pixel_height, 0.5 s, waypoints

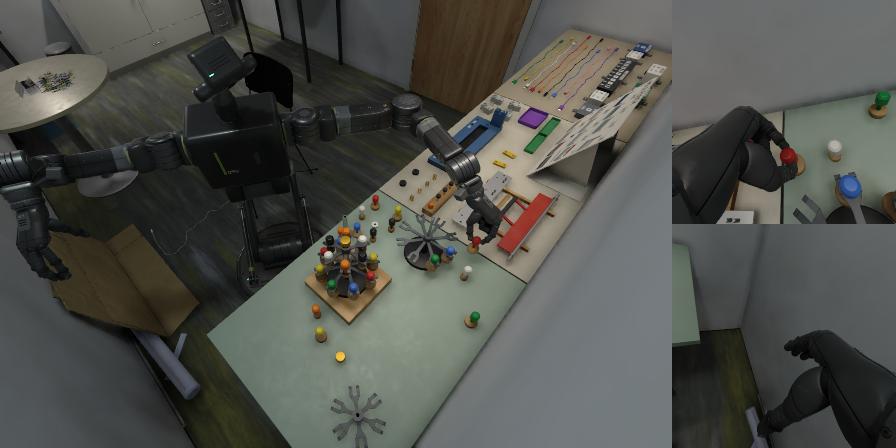R -675 633 417, 20 98 1, 5 0 -100, 96, tips 15 -12 123, 21 106 124, 4 106 125, -13 107 122, -28 104 102. L 366 803 535, -13 95 -27, -90 1 44, 9, tips 15 -30 124, 15 -62 125, 6 -44 64, -10 -41 57, -21 -41 52. Base. Camera 913, -5 80 60, 100 6 0

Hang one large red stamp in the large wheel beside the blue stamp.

R074253280t500500500 L462229108500500501491t501489497i501510497m500499498r499497498l500499499 B500500500
